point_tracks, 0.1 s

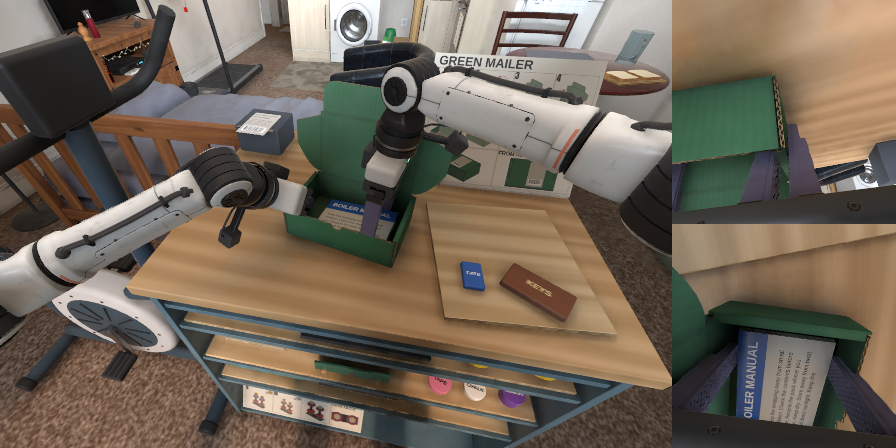R 78 0 581, -8 70 71, -42 62 -66, 104. L -67 -47 631, 30 4 95, -91 -29 30, 9. Base. Head 5 44. Camera 433, 0 -72 -69
0: (388.1, 171.5, 0.496)
1: (385.4, 204.1, 0.622)
2: (363.9, 244.4, 0.540)
10: (274.9, 192.2, 0.517)
11: (297.0, 198.4, 0.635)
12: (309.3, 202.2, 0.626)
base: (0.000, 0.000, 0.000)
head: (0.089, 0.766)

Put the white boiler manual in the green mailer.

0: (387.6, 175.3, 0.502)
1: (386.3, 204.4, 0.633)
2: (362.1, 249.8, 0.541)
10: (274.8, 193.2, 0.518)
11: (297.5, 199.7, 0.637)
12: (309.1, 203.3, 0.628)
